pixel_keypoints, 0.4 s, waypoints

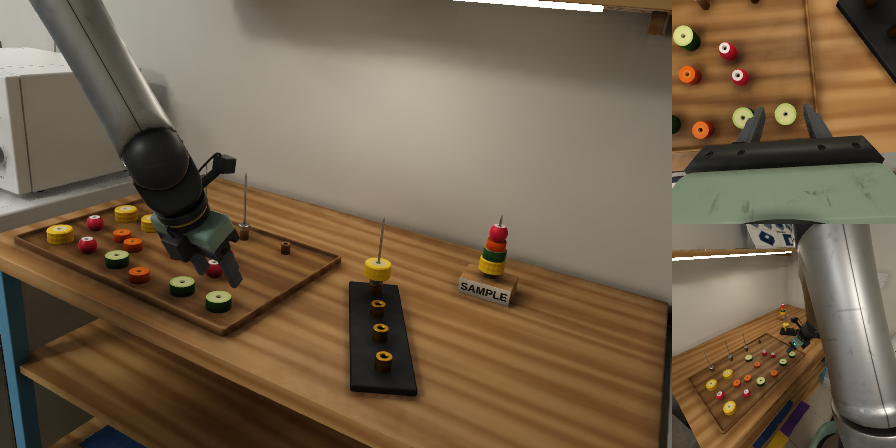R -176 71 854, 19 68 71, 85 26 -47, 55. Base. Camera 454, 8 -93 -36

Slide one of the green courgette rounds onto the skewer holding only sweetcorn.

R353527520364593517401616518 B500500500
